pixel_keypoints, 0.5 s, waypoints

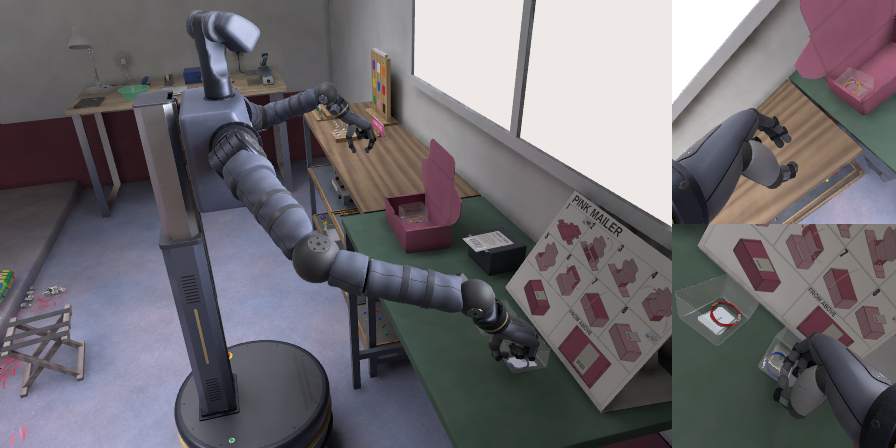R 371 288 1109, 6 88 47, 97 -17 20, 0, tips 18 36 106, 19 51 108, 6 44 75, -10 40 66, -21 39 60. L 86 -260 1798, 5 88 47, -100 8 -3, 29, tips 15 -24 124, 23 -69 125, 7 -69 125, -10 -40 66, -22 -39 59. Base. Camera 1601, -6 -88 -47

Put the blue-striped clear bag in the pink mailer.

R677598482t500504499i501496498m500500498r500500499l500500499 L522336500t500500500i500500500m500500500r500500500l500500500 B500500500
